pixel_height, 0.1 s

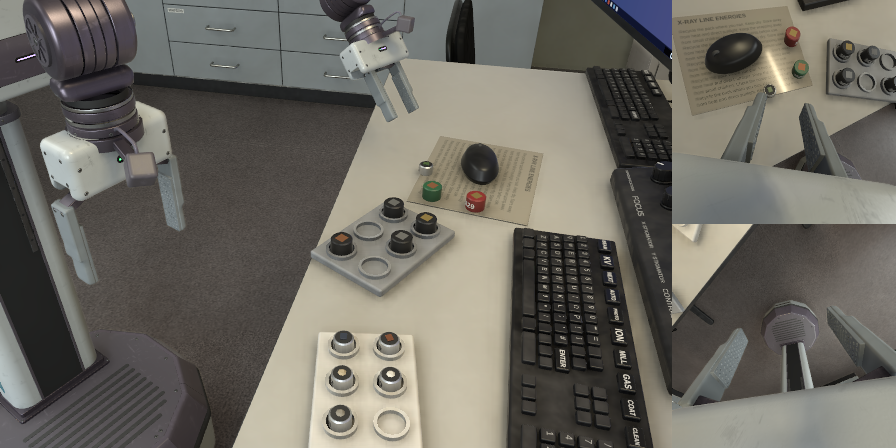R -217 401 522, 0 100 0, -61 0 -79, 104. L 115 471 970, 43 75 -49, -75 0 -66, 42. Camera 579, 0 59 81, 100 0 0

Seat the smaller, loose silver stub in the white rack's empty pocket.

R125245178500500500500 L418130083494505495500
